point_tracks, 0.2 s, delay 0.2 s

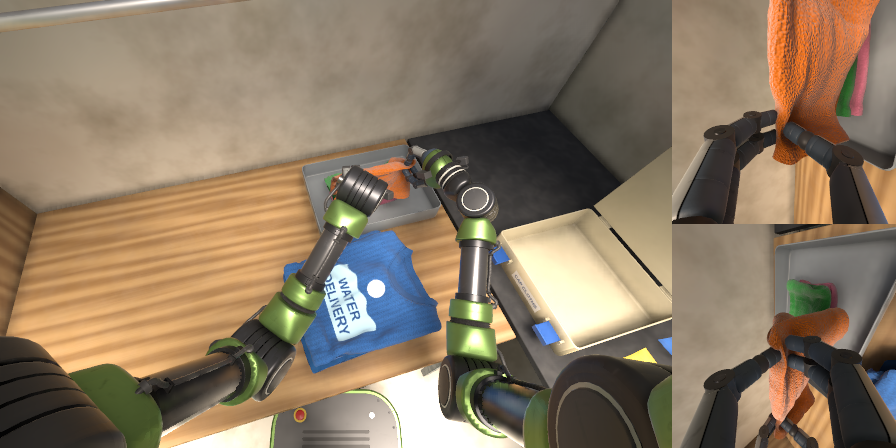R 190 -149 841, -34 -21 92, 30 90 32, 2, tips 0 -10 143, 12 9 144, -12 9 144. L 35 -113 818, -6 -51 86, 3 86 51, 3, tips 0 8 142, 12 -14 146, -12 -10 145. Base. Head 0 57. Camera 860, 0 -54 -84
0: (437.4, 168.0, 0.731)
1: (407.2, 161.6, 0.837)
2: (409.2, 169.6, 0.844)
3: (0.000, -0.010, 0.143)
4: (0.012, 0.009, 0.144)
5: (-0.012, 0.009, 0.144)
10: (354.4, 199.6, 0.715)
11: (349.0, 182.4, 0.824)
12: (348.9, 174.1, 0.812)
13: (0.000, 0.008, 0.142)
14: (0.012, -0.014, 0.146)
15: (-0.012, -0.010, 0.145)
base: (0.000, 0.000, 0.000)
head: (0.001, 1.001)

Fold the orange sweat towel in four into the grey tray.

0: (433.9, 149.2, 0.745)
1: (404.8, 145.6, 0.852)
2: (406.6, 152.9, 0.858)
3: (0.000, 0.007, 0.134)
4: (0.012, -0.003, 0.139)
5: (-0.012, -0.003, 0.139)
10: (352.4, 181.7, 0.733)
11: (347.4, 166.7, 0.841)
12: (347.3, 159.3, 0.831)
13: (0.000, -0.006, 0.135)
14: (0.012, 0.003, 0.139)
15: (-0.012, 0.003, 0.139)
